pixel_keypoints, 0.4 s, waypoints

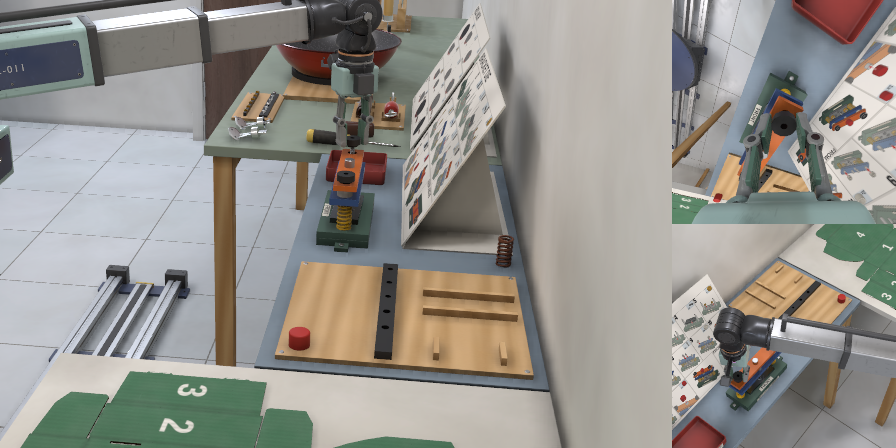R 30 -161 1766, -3 92 39, 91 -14 40, 31. Camera 1487, 4 -92 -39

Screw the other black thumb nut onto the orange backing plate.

R519279501507375502525372500
